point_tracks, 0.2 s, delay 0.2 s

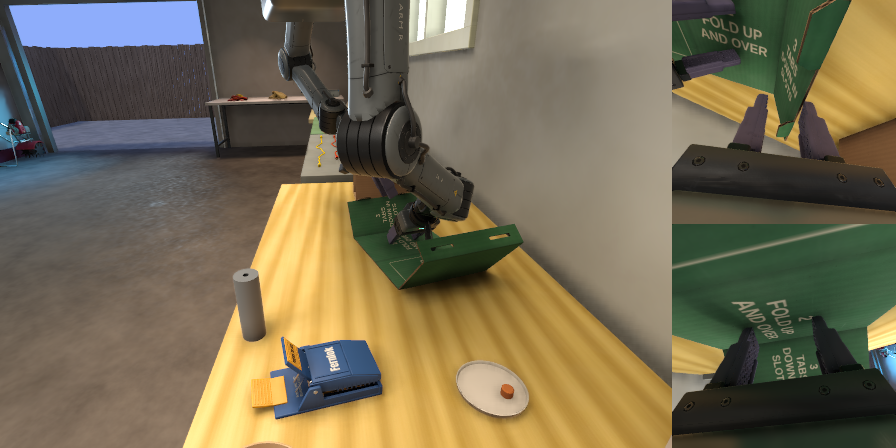R 182 32 969, -19 41 89, -95 15 -27, 61. L 152 -93 1028, 48 82 33, -29 -20 93, 37. Base. Camera 447, -3 -91 -40
0: (419.6, 215.8, 0.862)
1: (415.2, 232.6, 0.980)
2: (388.4, 237.2, 0.958)
10: (368.8, 154.6, 0.989)
11: (383.3, 189.9, 1.055)
12: (391.8, 192.2, 1.002)
base: (0.000, 0.000, 0.000)

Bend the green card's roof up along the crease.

0: (418.5, 218.7, 0.865)
1: (414.5, 235.6, 0.983)
2: (387.7, 240.2, 0.961)
10: (362.2, 164.6, 1.043)
11: (376.4, 197.5, 1.109)
12: (383.8, 200.2, 1.057)
